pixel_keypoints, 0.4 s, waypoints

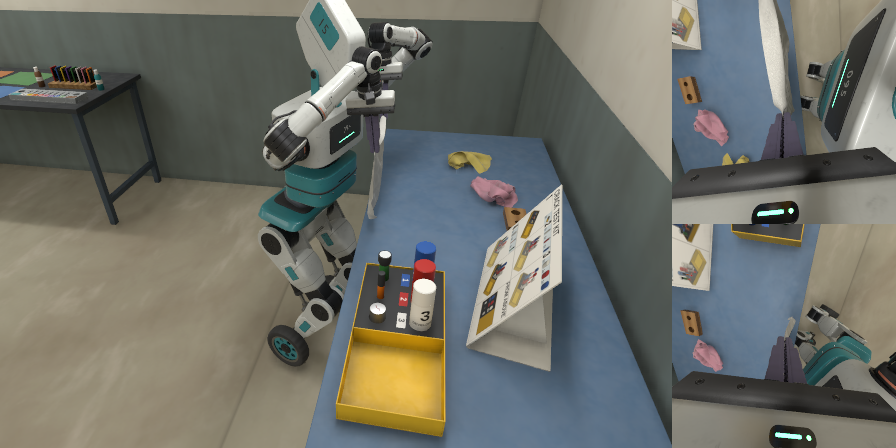R 114 -224 1335, 14 76 64, -98 -1 22, 2. L 162 -367 1540, 9 89 45, -98 -1 21, 2. Base. Camera 888, -1 -82 -57

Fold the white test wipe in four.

R534333504543388503533389504 L545285502542340503552340502
